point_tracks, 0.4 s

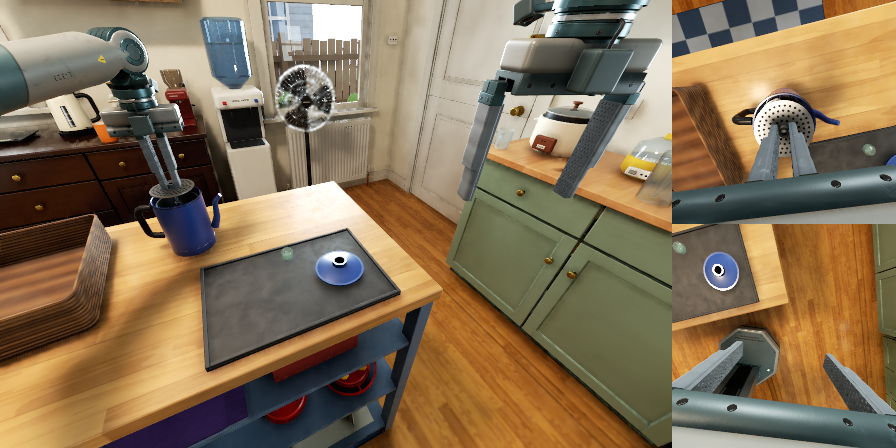R 245 -49 357, 0 82 58, 100 -3 4, 128. L -392 -98 621, 0 82 58, 94 -20 28, 16. Base. Camera 466, 0 -82 -58
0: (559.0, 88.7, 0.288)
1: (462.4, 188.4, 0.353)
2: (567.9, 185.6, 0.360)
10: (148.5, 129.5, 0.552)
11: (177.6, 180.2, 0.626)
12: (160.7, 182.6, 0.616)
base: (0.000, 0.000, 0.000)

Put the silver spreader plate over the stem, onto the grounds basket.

0: (559.4, 88.6, 0.287)
1: (462.5, 188.4, 0.353)
2: (568.1, 185.6, 0.360)
10: (150.0, 132.6, 0.556)
11: (175.1, 183.1, 0.628)
12: (165.7, 184.4, 0.623)
